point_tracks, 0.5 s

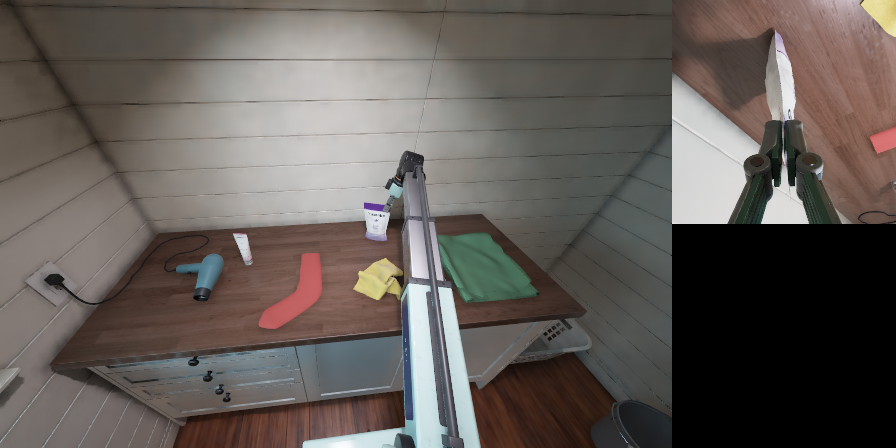R 224 -69 993, -26 72 64, -40 52 -75, 3. Base. Head -6 37. Camera 734, 0 -80 -60
0: (397.7, 184.7, 0.916)
1: (386.3, 206.2, 1.001)
2: (385.1, 208.6, 0.984)
base: (0.000, 0.000, 0.000)
head: (-0.102, 0.648)

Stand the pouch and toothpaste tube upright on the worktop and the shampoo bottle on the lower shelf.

0: (401.2, 186.6, 0.912)
1: (388.2, 207.4, 0.998)
2: (387.2, 209.6, 0.983)
head: (-0.104, 0.648)
